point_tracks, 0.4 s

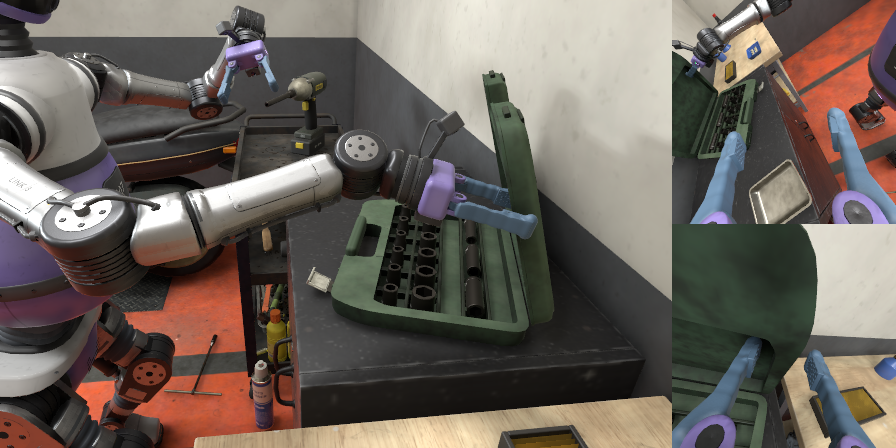R 228 -15 612, 95 29 -8, -21 45 -86, 55. L -189 -287 1049, 10 87 -48, -97 19 15, 100. Camera 485, 2 -88 -47
0: (424.1, 184.0, 0.622)
1: (513.6, 198.7, 0.645)
2: (520.1, 224.6, 0.580)
10: (246.3, 50.3, 1.106)
11: (220.9, 96.1, 1.058)
12: (273.5, 83.1, 1.040)

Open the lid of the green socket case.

0: (425.4, 185.5, 0.624)
1: (516.3, 206.3, 0.629)
2: (519.5, 218.7, 0.598)
10: (246.3, 50.4, 1.106)
11: (220.9, 96.2, 1.058)
12: (273.5, 83.2, 1.040)
